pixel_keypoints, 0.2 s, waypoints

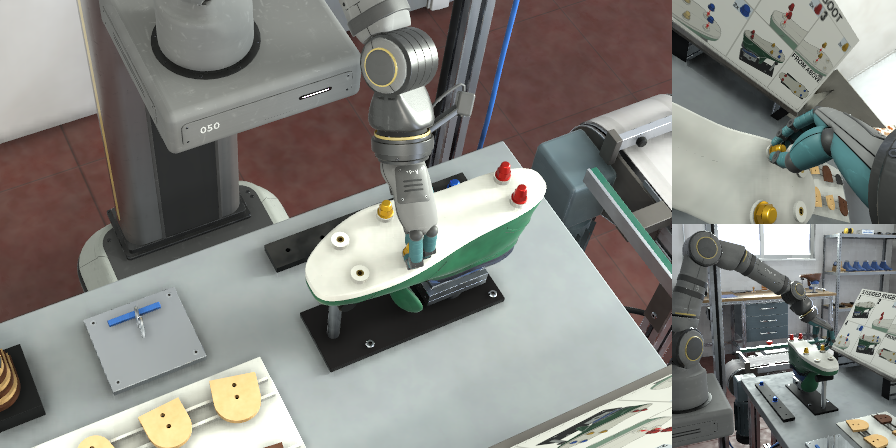R 86 25 1250, -4 57 82, 15 81 -56, 7, tips 12 30 104, 20 47 105, 6 52 105. Base. Camera 1223, 5 -58 -81

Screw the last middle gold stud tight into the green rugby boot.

R589436500578524498573544501t502513495i499495498m499491496 B500500500
